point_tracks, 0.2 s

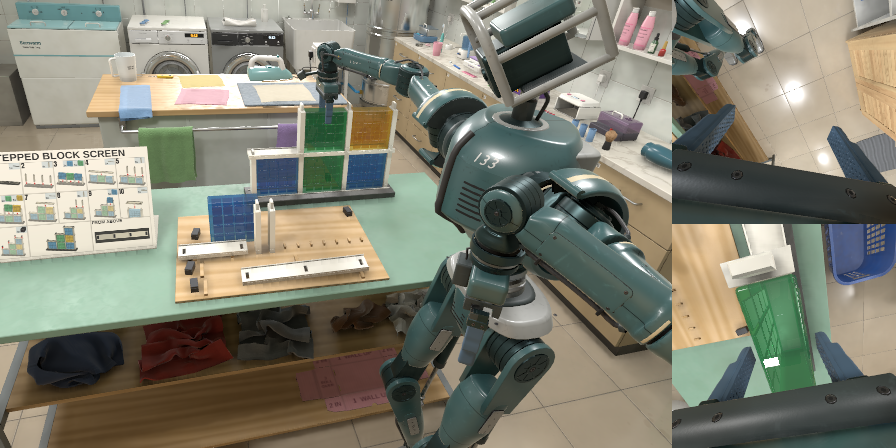R -37 -365 1602, -8 84 53, -27 -53 80, 72. L 200 151 694, -7 84 54, -35 48 -80, 110. Base. Camera 855, 7 -84 -53
0: (326.4, 79.4, 1.539)
1: (327.6, 119.9, 1.566)
2: (320.6, 110.5, 1.639)
10: (492.1, 260.6, 0.629)
11: (465.8, 357.6, 0.642)
12: (476.6, 298.9, 0.746)
base: (0.000, 0.000, 0.000)

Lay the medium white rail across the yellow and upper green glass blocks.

0: (326.9, 67.8, 1.518)
1: (328.2, 109.0, 1.545)
2: (321.1, 100.0, 1.619)
10: (492.2, 260.5, 0.629)
11: (465.8, 357.5, 0.641)
12: (476.6, 298.8, 0.746)
